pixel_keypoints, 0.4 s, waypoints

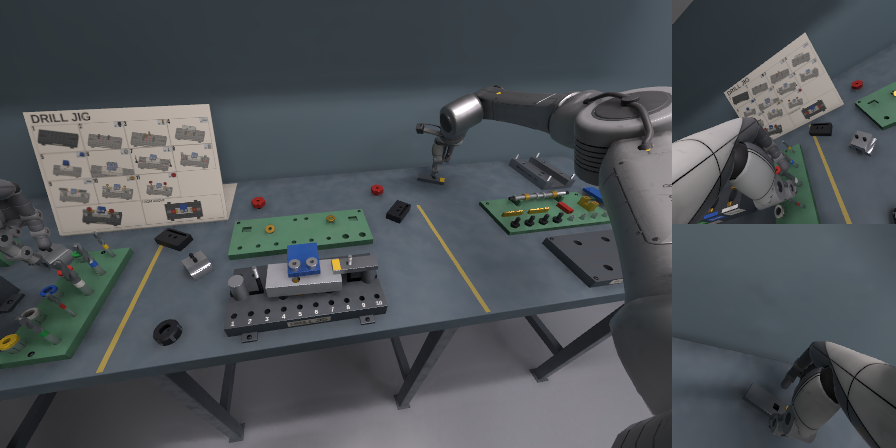R 324 -181 842, 0 76 66, 34 -62 71, 23, tips 14 23 134, 16 78 136, 7 47 80, -11 44 71. L -438 35 374, 0 75 66, 38 61 -69, 6, tips 16 -34 134, 17 -67 135, 7 -47 80, -11 -43 71. Base. Head -9 41. Camera 465, 0 -75 -66

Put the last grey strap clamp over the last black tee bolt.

R604378529593433531594425522t500500500i500499500m500500500r500500499 L131428500199542504204526496t500500499i500500500m500500500r500500500 B500500500 E501500
